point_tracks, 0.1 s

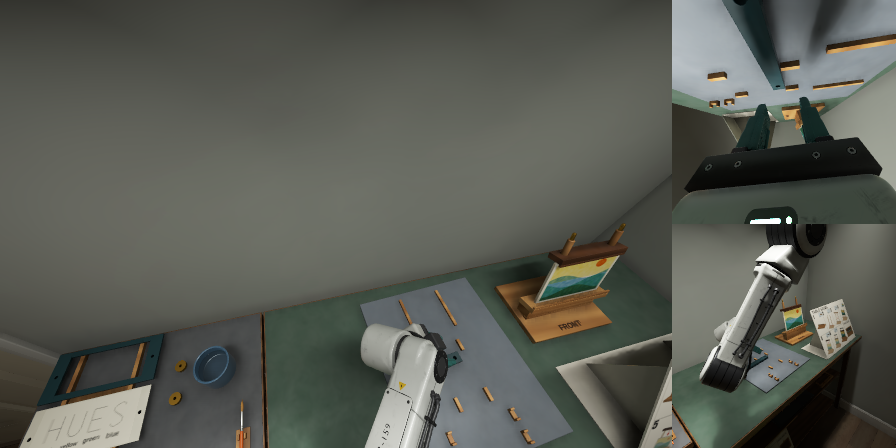R 248 299 589, 70 34 62, -28 -68 68, 44. Base. Camera 721, 0 -68 -73
0: (414.8, 349.1, 0.514)
1: (448.7, 364.8, 0.567)
2: (433.3, 337.0, 0.611)
base: (0.000, 0.000, 0.000)

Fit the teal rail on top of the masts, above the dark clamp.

0: (404.1, 362.1, 0.514)
1: (436.6, 376.2, 0.571)
2: (422.4, 347.6, 0.613)
